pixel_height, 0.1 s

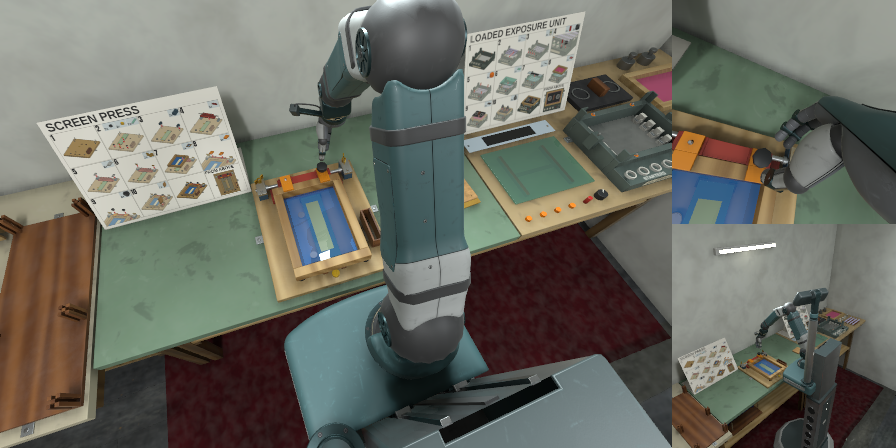R -36 638 601, -14 94 -31, 4 32 95, 40, tips 15 19 124, 23 74 125, 6 74 125. Base. Camera 766, 0 87 50, 100 0 0

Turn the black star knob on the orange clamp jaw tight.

R321151124518456487501t500499500i500500501m500501500 B500500500
